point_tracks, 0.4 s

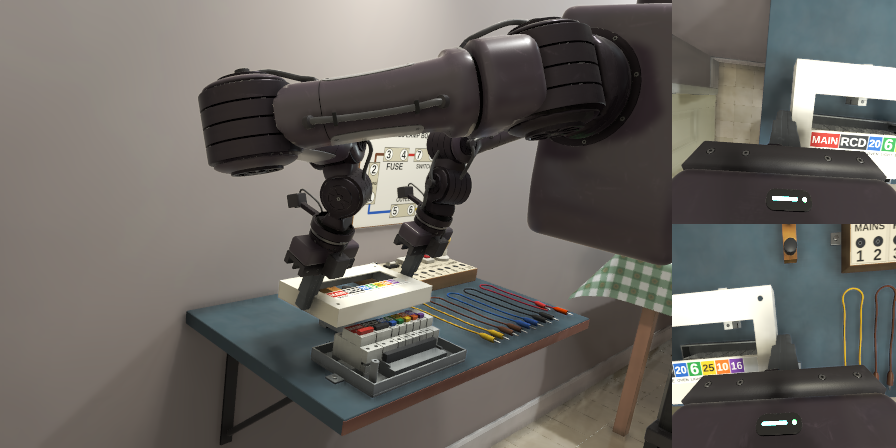R 137 105 1155, -32 84 43, 72 -8 69, 0. L -52 127 967, -33 85 42, 71 -7 70, 0. Base. Camera 458, 12 -97 -22
0: (428.1, 225.0, 1.103)
1: (401.1, 276.7, 1.148)
2: (407.5, 275.3, 1.162)
10: (326.7, 239.4, 0.916)
11: (307.9, 298.8, 0.974)
12: (298.9, 300.8, 0.960)
base: (0.000, 0.000, 0.000)

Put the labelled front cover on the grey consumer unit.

0: (465.1, 237.2, 1.060)
1: (435.4, 290.8, 1.103)
2: (441.8, 289.4, 1.117)
10: (367.5, 253.8, 0.882)
11: (346.7, 314.1, 0.941)
12: (337.6, 316.4, 0.928)
